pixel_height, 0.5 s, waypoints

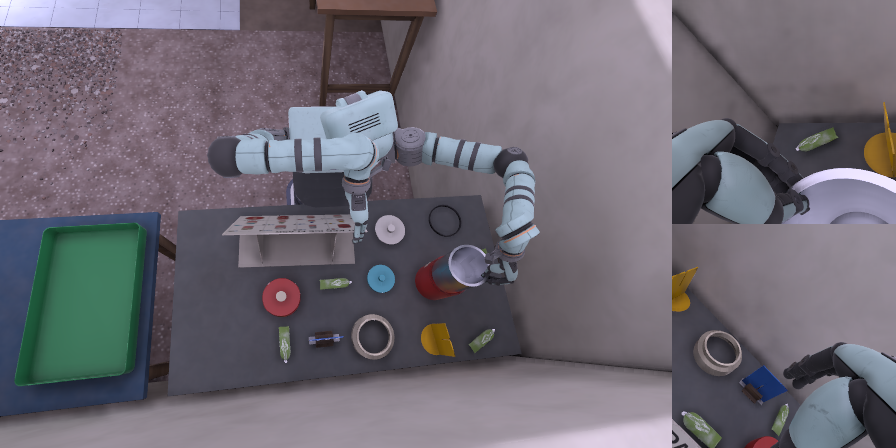R 131 788 279, 0 100 0, 9 0 -100, 81, tips 13 -10 103, 18 89 104, 3 90 105. L 518 871 154, -27 96 -5, -76 -18 63, 0, tips 13 -30 104, 19 -43 105, 5 -44 105. Base. Camera 1172, 9 94 32, 100 -10 0

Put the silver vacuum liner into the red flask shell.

R355221385500500500500 L475283221503500504499t506464477i496516492m499519487 B500500500
